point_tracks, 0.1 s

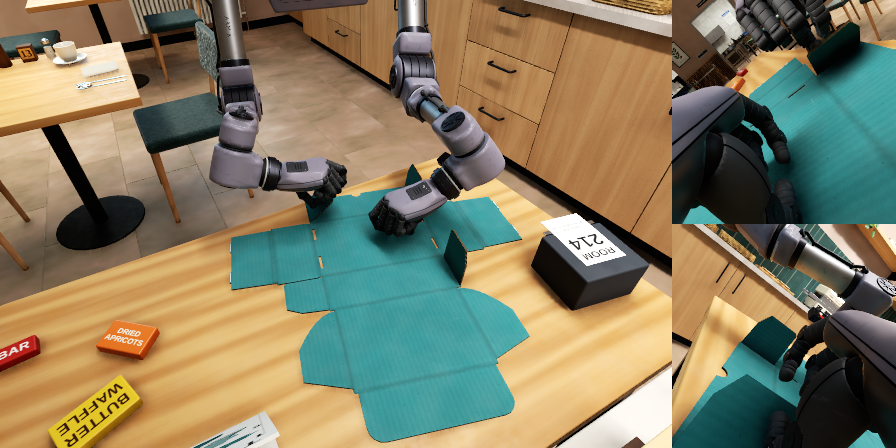R -6 -58 859, 53 57 63, 83 -52 -23, 15, tips 15 25 108, 23 67 110, 5 43 75, -11 40 66, -27 37 60. L 109 20 825, -24 78 58, 95 6 32, 6, tips 16 -31 105, 22 -61 109, 5 -44 74, -11 -40 66, -27 -38 60. Base. Camera 567, -4 -75 -66
0: (299.1, 157.5, 0.784)
1: (325.4, 200.2, 0.863)
2: (339.3, 191.2, 0.855)
3: (0.015, 0.025, 0.108)
4: (0.023, 0.067, 0.110)
5: (0.005, 0.043, 0.075)
6: (-0.011, 0.040, 0.066)
7: (-0.027, 0.037, 0.060)
10: (409.0, 183.5, 0.756)
11: (394.4, 233.4, 0.829)
12: (382.8, 232.7, 0.821)
13: (0.016, -0.031, 0.105)
14: (0.022, -0.061, 0.109)
15: (0.005, -0.044, 0.074)
16: (-0.011, -0.040, 0.066)
17: (-0.027, -0.038, 0.060)
base: (0.000, 0.000, 0.000)

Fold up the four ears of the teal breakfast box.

0: (312.7, 164.3, 0.801)
1: (333.7, 207.2, 0.881)
2: (347.9, 199.2, 0.875)
3: (0.016, 0.025, 0.109)
4: (0.023, 0.068, 0.110)
5: (0.005, 0.043, 0.074)
10: (410.2, 187.8, 0.768)
11: (395.8, 236.2, 0.843)
12: (381.1, 235.1, 0.832)
13: (0.015, -0.024, 0.107)
17: (-0.027, -0.037, 0.060)
